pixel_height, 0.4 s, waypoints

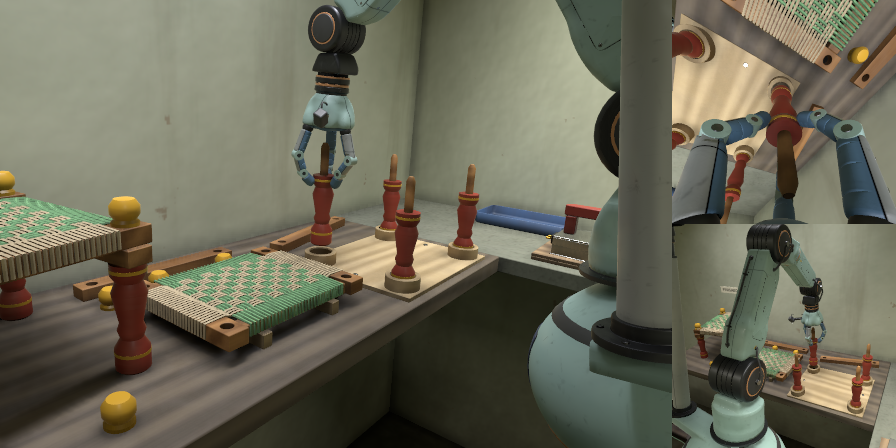R -15 152 910, -5 100 5, -78 -7 62, 35, tips 0 -26 146, 22 12 146, -22 13 146. Base. Camera 322, 1 25 97, 100 -5 0

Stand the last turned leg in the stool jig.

R322191142500500500485t500508497i489494496m511494496 B500500500
